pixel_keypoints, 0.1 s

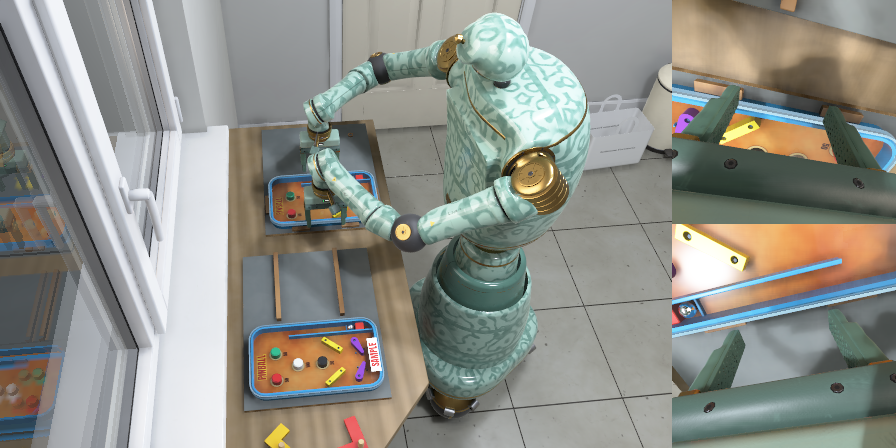R -47 -174 1986, 0 66 75, -100 7 -7, 84. L -27 -9 1844, 1 66 75, -100 8 -5, 84. Base. Camera 1425, 0 -66 -75

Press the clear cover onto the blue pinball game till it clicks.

R483368495500412495466416495 L488444502471491502508487502 B500500500
